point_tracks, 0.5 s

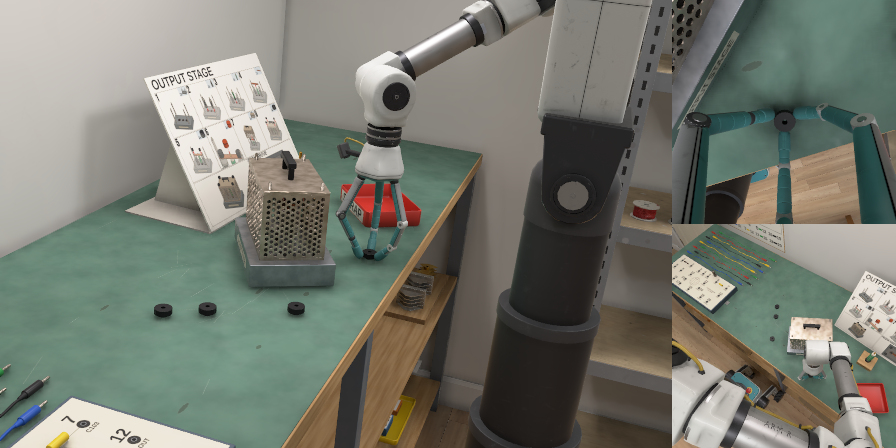R 61 51 1416, -9 93 36, 93 -5 36, 25, tips 0 -20 198, 18 9 199, -14 9 198. Base. Camera 560, 9 -93 -36
0: (376.5, 187.9, 1.373)
1: (357.6, 252.1, 1.408)
2: (380.6, 250.6, 1.424)
3: (0.000, -0.020, 0.198)
4: (0.018, 0.009, 0.199)
5: (-0.014, 0.009, 0.198)
base: (0.000, 0.000, 0.000)

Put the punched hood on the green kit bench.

0: (380.9, 153.7, 1.351)
1: (357.2, 218.7, 1.388)
2: (388.8, 219.5, 1.400)
3: (0.000, -0.025, 0.199)
4: (0.022, 0.012, 0.199)
5: (-0.021, 0.012, 0.199)
